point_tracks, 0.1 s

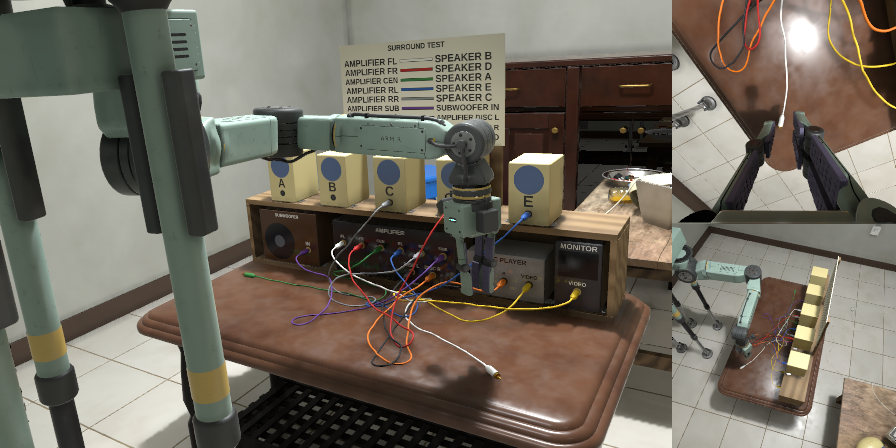R 241 101 1053, 9 96 25, 88 -19 44, 23. Base. Camera 562, -8 -96 -28
0: (471.5, 214.4, 1.023)
1: (464.0, 284.1, 1.044)
2: (483.1, 278.4, 1.063)
base: (0.000, 0.000, 0.000)

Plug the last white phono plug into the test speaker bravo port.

0: (484.9, 235.5, 1.002)
1: (475.7, 305.6, 1.025)
2: (498.1, 301.0, 1.036)
